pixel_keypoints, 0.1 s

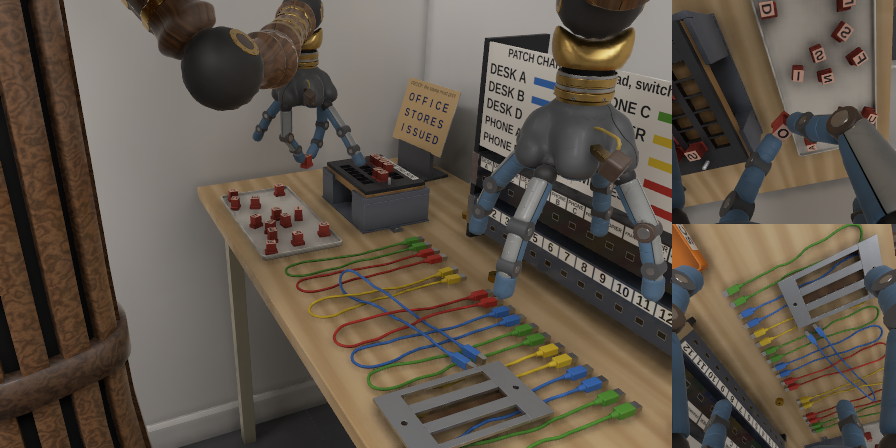R 259 32 727, 0 91 42, -69 -31 66, 195, tips 0 -110 179, 109 0 179, 0 109 179, -109 0 179. L -63 -150 1303, 0 91 42, -60 34 -72, 15, tips 0 18 179, 137 0 165, 0 -17 179, -138 0 164. Camera 550, 0 -91 -42

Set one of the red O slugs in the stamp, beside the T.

R735393500811589500642497500t500500500m500500500 L497295501494381506501379494t500498499i500500500m500503498r500500500
